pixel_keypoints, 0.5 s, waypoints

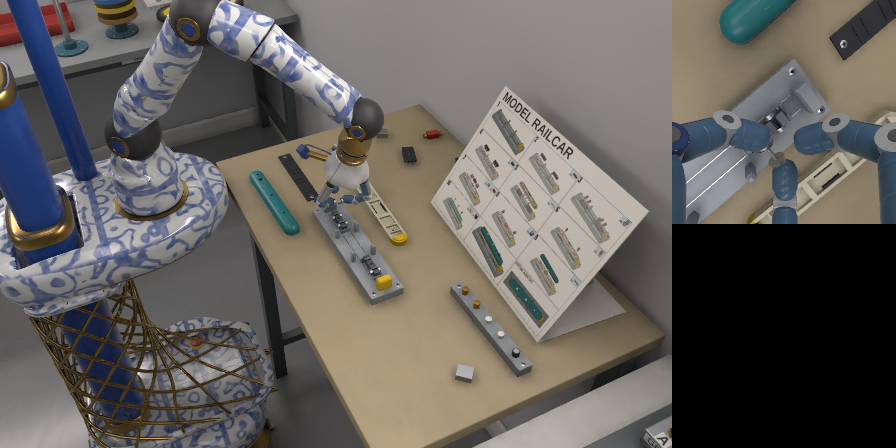R 0 -54 1351, -19 52 83, 68 -54 50, 21, tips 0 -19 133, 14 8 131, -17 10 133. Base. Camera 950, -3 -74 -67

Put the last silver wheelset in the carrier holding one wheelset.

R548476448522535448534521448t500502499i501500500m502496498 B500500500
